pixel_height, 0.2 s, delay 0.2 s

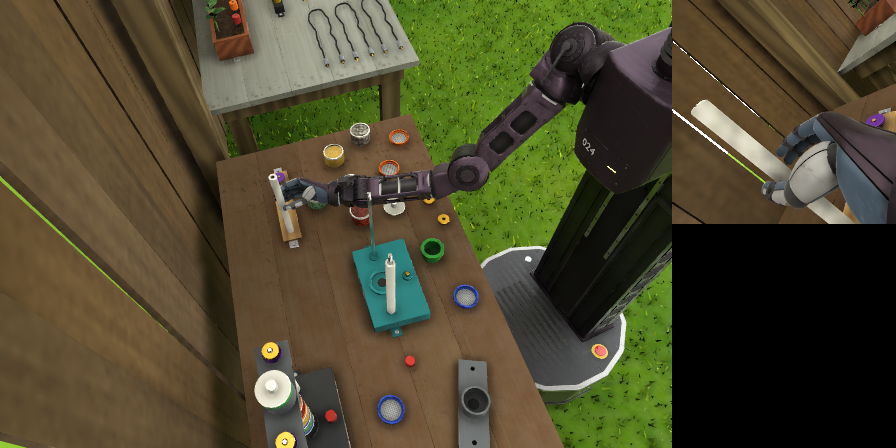R -233 960 705, -83 0 -56, -56 1 83, 29, tips 13 19 105, 17 61 105, 4 60 105, -11 59 102, -23 64 92. Base. Camera 1099, -9 83 55, 99 10 0

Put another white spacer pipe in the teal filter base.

R282200139500500500487t500506500i500494500m500493500r500491500l500496500 B500500500
